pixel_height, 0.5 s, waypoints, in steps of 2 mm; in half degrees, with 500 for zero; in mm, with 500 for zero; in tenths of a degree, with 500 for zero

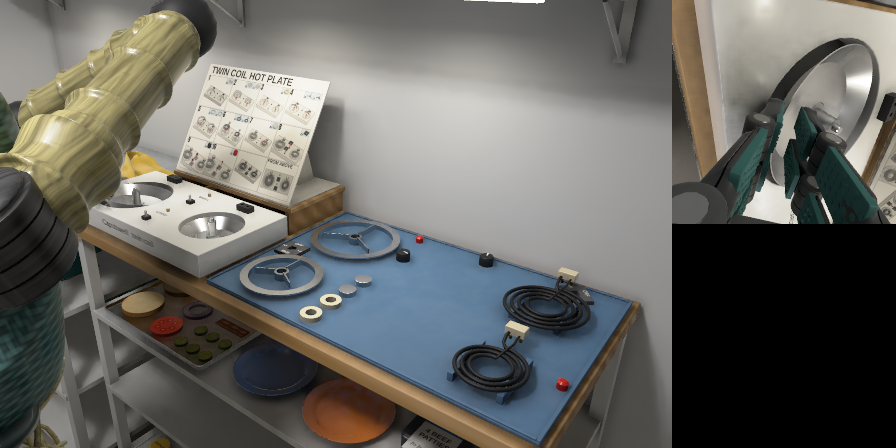R -562 499 1301, 46 82 33, 67 -57 48, 13. Base. Camera 1444, 0 41 91, 100 0 0

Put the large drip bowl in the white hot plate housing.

R092179489500500500499 B500500500
